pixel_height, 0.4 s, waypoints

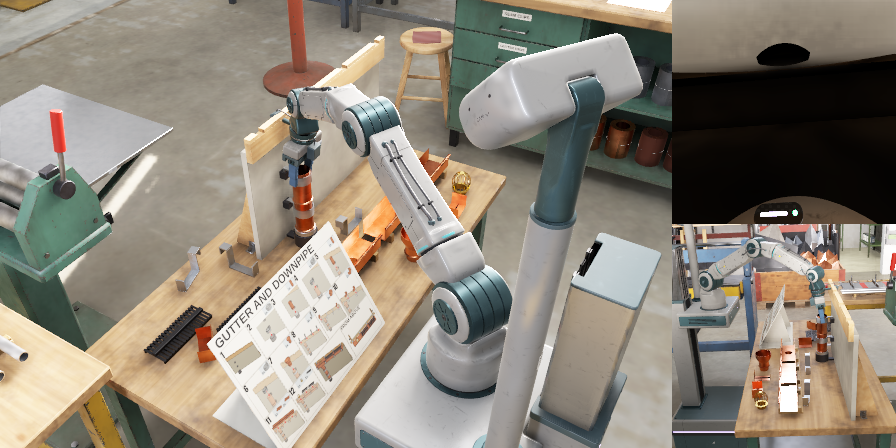R -130 984 1397, -12 99 7, 52 0 85, 57. Base. Camera 1211, -2 64 77, 100 4 0

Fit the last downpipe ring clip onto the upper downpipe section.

R300177219500500500490 B500500500
